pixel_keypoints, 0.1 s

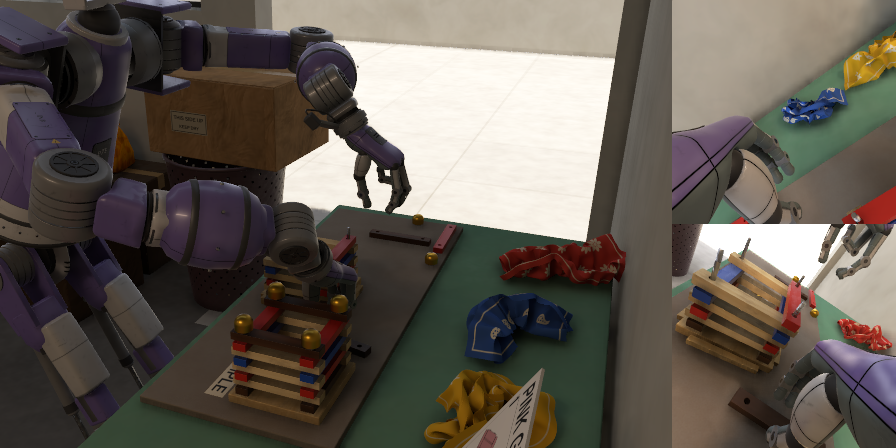R -15 157 1126, 0 92 39, 55 -32 77, 28, tips 14 25 124, 23 68 126, 6 68 126, -10 40 66. L 78 -38 1272, 0 92 40, -93 -14 33, 28, tips 14 -25 124, 24 -69 126, 6 -68 125, -10 -41 64. Base. Camera 634, 1 -92 -39

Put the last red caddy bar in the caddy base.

R489543500480655498499634501t500500500i500500500m500500500r500500500 L565362533549452532577457531t500501500i500500500m500500500r500501502 B500500500
